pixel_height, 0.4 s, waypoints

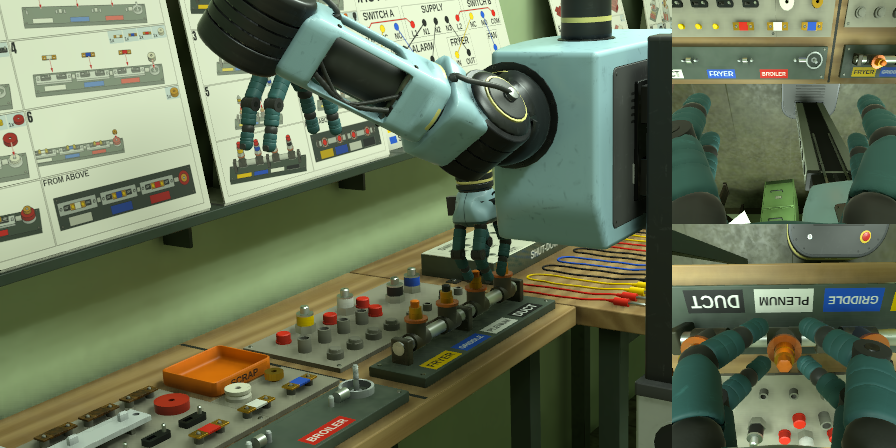R 213 499 1741, 8 100 -6, -60 0 -80, 23, tips 19 -20 131, 19 20 131, -19 19 131, -19 -20 131. L -67 209 1404, 0 100 0, 60 0 80, 112, tips 19 66 131, 19 -66 131, -19 -66 131, -19 66 131. Base. Camera 597, -1 23 97, 100 5 0

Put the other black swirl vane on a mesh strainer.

R479255118500500500502t500499500i500501500m500500500r500499500 L291131388500500500500 B500500500
